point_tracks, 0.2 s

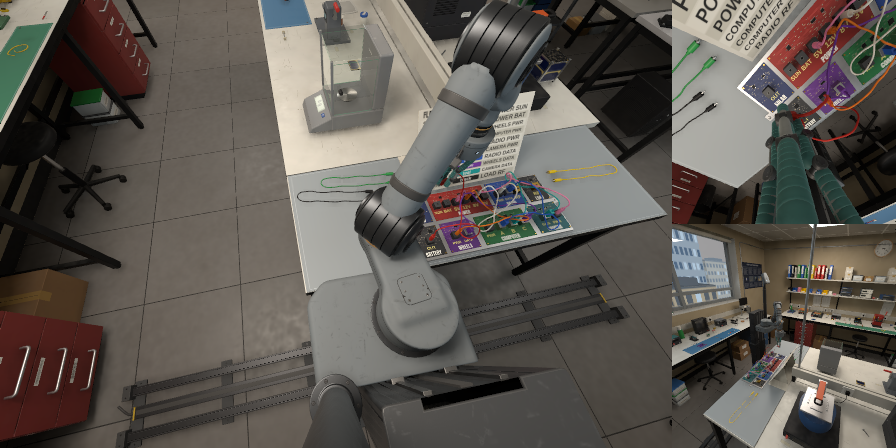R 328 -135 803, -1 48 88, 99 -14 9, 16. Base. Camera 1708, 0 -46 -89
0: (459.4, 150.7, 0.698)
1: (437.1, 179.6, 0.802)
2: (448.1, 178.1, 0.805)
base: (0.000, 0.000, 0.000)

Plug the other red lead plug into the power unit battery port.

0: (457.4, 150.6, 0.703)
1: (446.0, 178.2, 0.809)
2: (455.9, 175.3, 0.805)
